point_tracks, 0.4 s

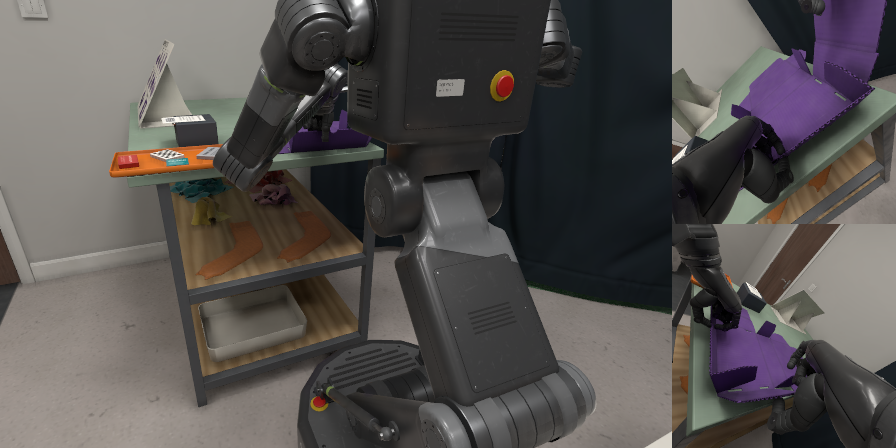R 118 -365 1210, -36 76 54, -89 -46 4, 29, tips 17 16 107, 16 77 107, 6 43 74, -10 40 66, -22 39 59. L -39 -233 1131, -4 87 50, 29 49 -82, 0, tips 18 -40 105, 19 -57 106, 6 -45 63, -10 -42 56, -22 -42 51. Base. Camera 1148, 2 -90 -44
0: (391.3, 64.5, 1.145)
1: (381.1, 106.5, 1.209)
2: (366.7, 99.3, 1.211)
3: (0.017, 0.016, 0.107)
4: (0.016, 0.077, 0.107)
5: (0.006, 0.043, 0.074)
6: (-0.010, 0.040, 0.066)
7: (-0.022, 0.039, 0.059)
10: (322.4, 97.6, 1.071)
11: (322.3, 142.0, 1.123)
12: (320.5, 139.7, 1.139)
13: (0.018, -0.040, 0.105)
14: (0.019, -0.057, 0.106)
15: (0.006, -0.045, 0.063)
16: (-0.010, -0.042, 0.056)
17: (-0.022, -0.042, 0.051)
base: (0.000, 0.000, 0.000)

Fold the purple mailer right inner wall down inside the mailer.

0: (371.1, 57.0, 1.127)
1: (361.0, 100.5, 1.184)
2: (346.0, 93.3, 1.180)
3: (0.016, 0.016, 0.107)
4: (0.016, 0.078, 0.107)
7: (-0.021, 0.038, 0.058)
10: (322.3, 99.4, 1.074)
11: (322.2, 143.7, 1.124)
12: (320.4, 141.5, 1.141)
13: (0.020, -0.056, 0.094)
14: (0.022, -0.041, 0.097)
17: (-0.021, -0.041, 0.051)
